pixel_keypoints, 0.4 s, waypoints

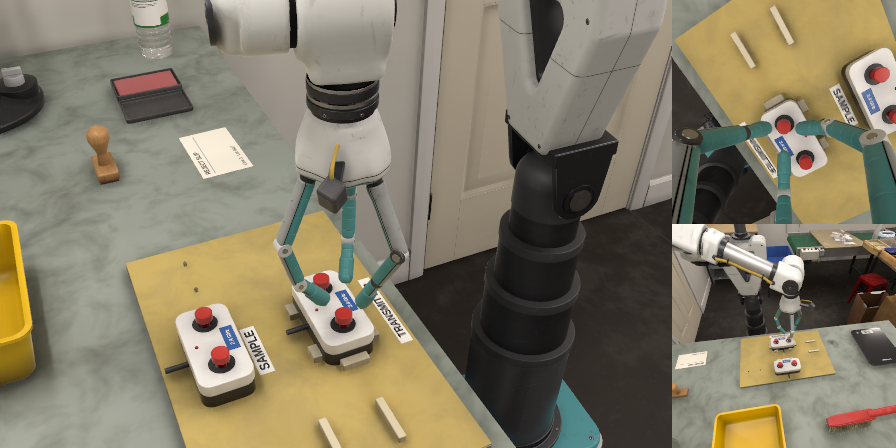R 7 64 733, 1 79 61, -81 -35 48, 30, tips 0 -22 200, 18 11 200, -19 11 200. Camera 587, -1 -79 -61

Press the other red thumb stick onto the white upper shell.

R495444510519607508476576511t500500500i500500500m500500500
